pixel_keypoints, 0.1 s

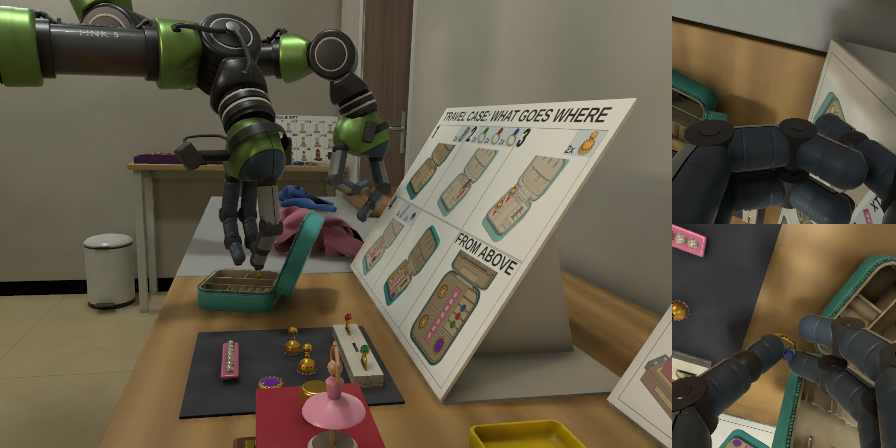R -95 34 598, -2 98 20, -58 -17 79, 5, tips 0 -8 146, 12 17 147, -12 9 146. L 17 -25 807, -21 98 -4, 94 21 26, 0, tips 0 28 145, 12 22 98, -12 22 97. Base. Camera 1040, 3 -98 -20

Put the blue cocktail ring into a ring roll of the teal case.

R411389566415538567408532560t500505498i500500500m500494498 L525364500516477501503471499t500499500i500500500m500500501 B500500500
